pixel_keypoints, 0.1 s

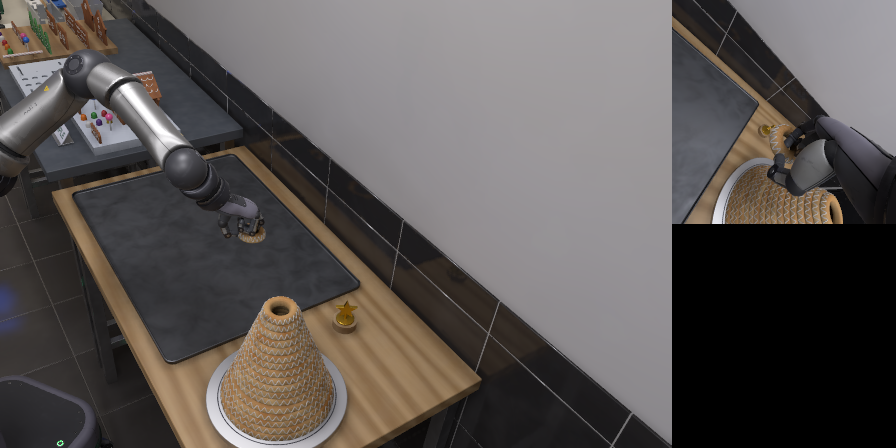R -184 26 1190, -9 80 60, 93 -15 34, 3, tips 15 30 90, 15 54 91, 6 38 53, -9 36 47. Base. Camera 1022, 9 -80 -60

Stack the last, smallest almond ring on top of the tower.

R418471451413550456423549452t500504498i501495498m500500500r500500500 B500500500
